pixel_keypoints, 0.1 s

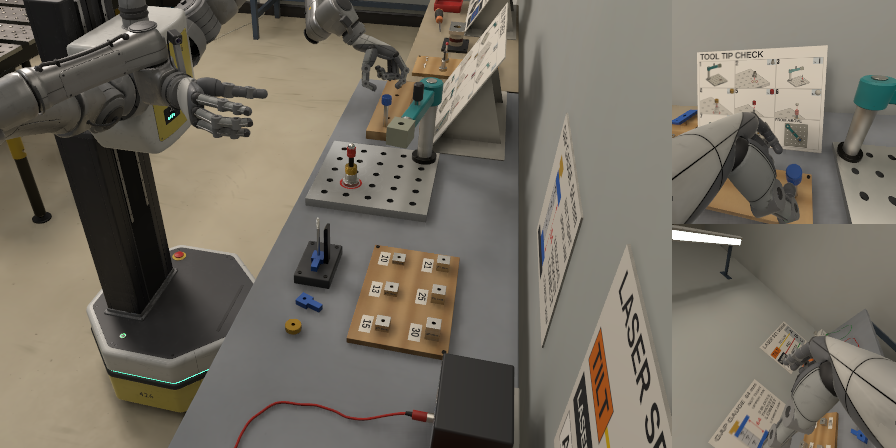R -139 -202 996, 99 9 -7, -11 53 -84, 104, tips 9 -10 133, 25 112 135, 7 113 135, -11 113 131. L 129 -349 1548, 11 99 12, -98 13 -18, 30, tips 14 -19 122, 16 -82 124, 7 -47 80, -11 -44 71. Base. Camera 1621, 0 -80 -60

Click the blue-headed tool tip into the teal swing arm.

R346309500 L545236501542308502557306501t500500500i500504500m500500499r500500500 B500500500
